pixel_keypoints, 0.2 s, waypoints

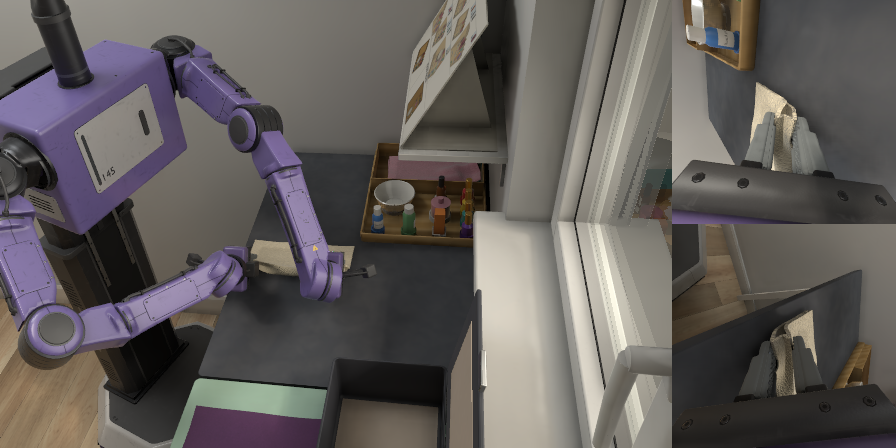R -200 92 1498, 17 -4 99, 4 -100 -5, 23. L 5 103 1465, 17 -3 99, -5 100 4, 23. Base. Camera 1829, -7 -75 -66

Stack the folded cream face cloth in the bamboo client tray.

R396566499 L492575499 B500500500
